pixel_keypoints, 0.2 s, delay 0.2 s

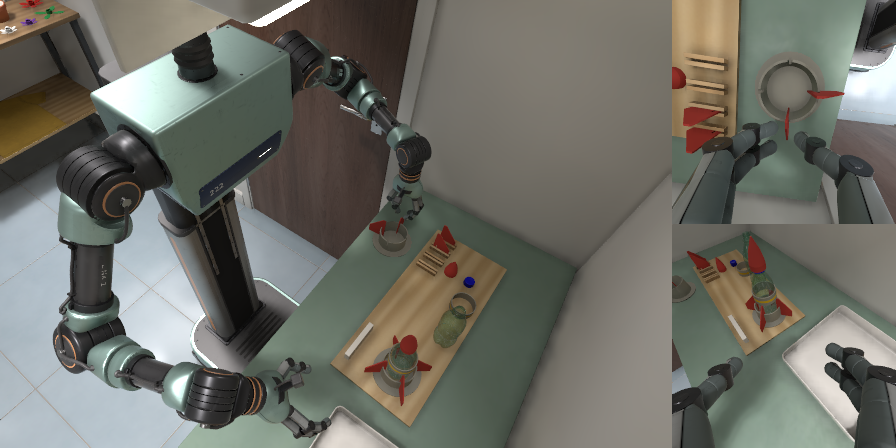R -46 336 804, 61 31 73, 30 76 -58, 90, tips 0 -54 145, 12 53 147, -12 53 147. L 206 -37 1254, 2 64 77, -84 -40 36, 17, tips 0 20 146, 12 -14 146, -12 -15 146. Base. Camera 1060, 3 -62 -79

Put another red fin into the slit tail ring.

R431754500468712502484802498t500500500i500500500m500500500 L585443480576481483582490480t500497500i500501500m500500501 B500500500
